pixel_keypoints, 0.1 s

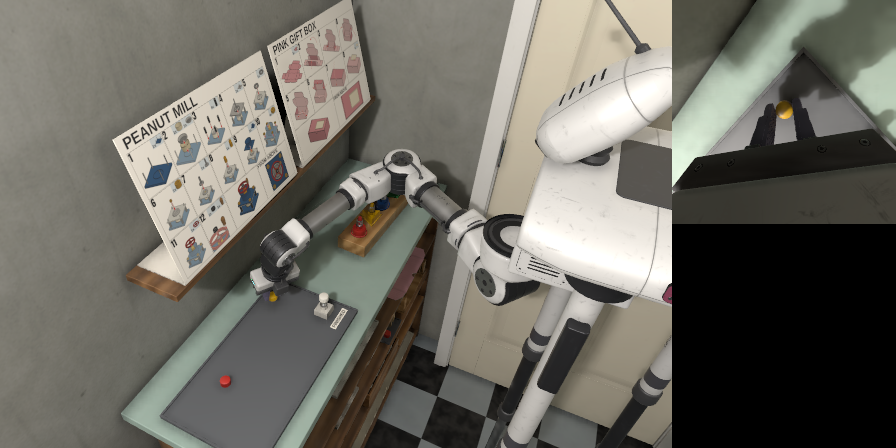R -164 178 1307, -17 55 82, 87 -31 38, 24. Base. Camera 1015, 1 -77 -64

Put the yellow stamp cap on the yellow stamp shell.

R451545508443582511451578504 B500500500
